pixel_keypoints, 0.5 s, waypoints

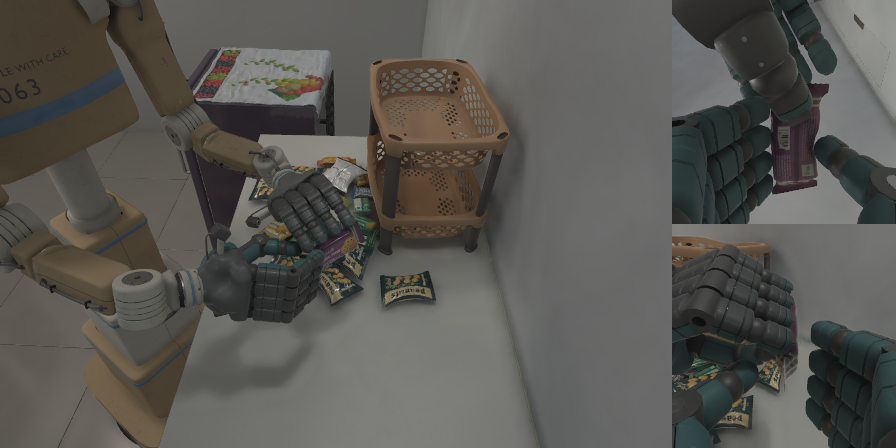R -66 71 808, 86 -16 48, 48 58 -66, 48, tips 0 -39 180, 43 35 184, 14 35 184, -14 35 184, -43 35 184. L -14 25 829, 47 57 -67, 27 63 73, 41, tips 0 44 180, 43 -23 184, 14 -23 184, -14 -23 184, -43 -23 184. Camera 892, -1 -72 -69

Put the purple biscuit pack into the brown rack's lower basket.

R410570508465531509483570505t500501500 L464466500495529494488506507t500493499i500503499m500503499r500503499l500503499
